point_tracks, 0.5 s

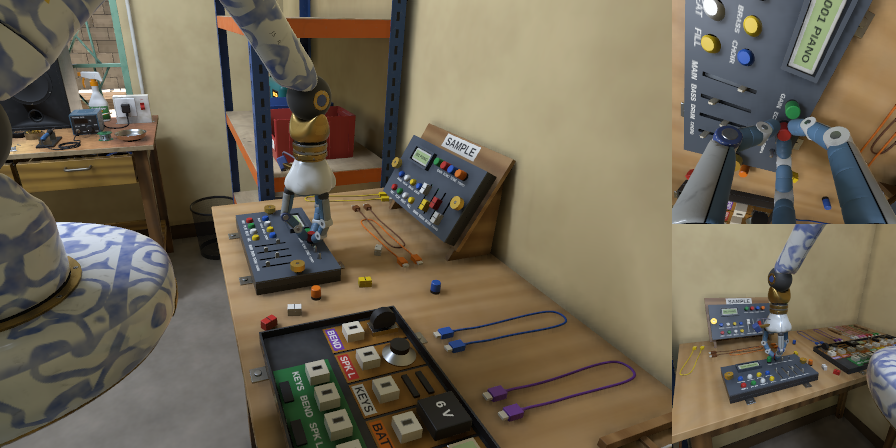R -47 17 823, -1 90 44, 99 -6 15, 11, tips 0 -13 146, 12 7 146, -12 7 146. Base. Camera 426, 1 -90 -43
0: (309.3, 172.0, 0.770)
1: (302.0, 232.5, 0.820)
2: (318.3, 231.5, 0.825)
3: (0.000, -0.013, 0.146)
4: (0.012, 0.007, 0.146)
5: (-0.012, 0.007, 0.146)
base: (0.000, 0.000, 0.000)

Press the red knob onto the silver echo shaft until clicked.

0: (309.3, 174.8, 0.772)
1: (300.6, 235.0, 0.822)
2: (319.8, 233.8, 0.828)
3: (0.000, -0.017, 0.147)
4: (0.014, 0.009, 0.146)
5: (-0.015, 0.009, 0.146)
